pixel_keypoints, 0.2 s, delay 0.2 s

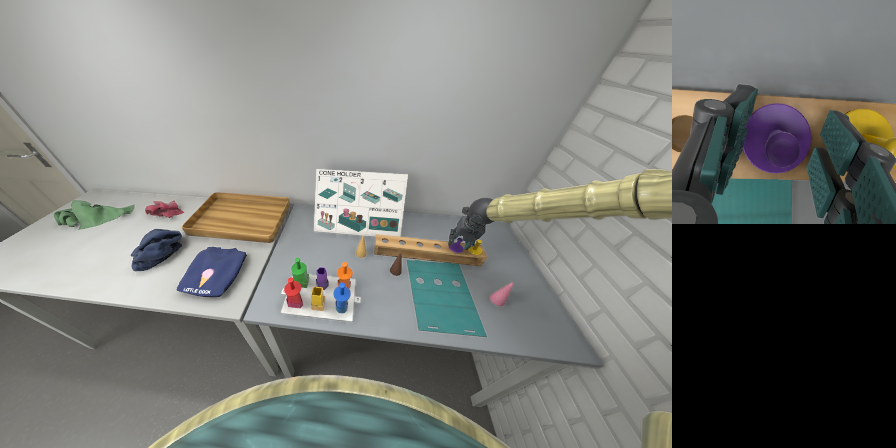R 512 70 928, 13 49 86, 93 23 -27, 50. Base. Camera 1570, 0 -75 -66

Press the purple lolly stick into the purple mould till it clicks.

R633504501618523495626525507 B500500500
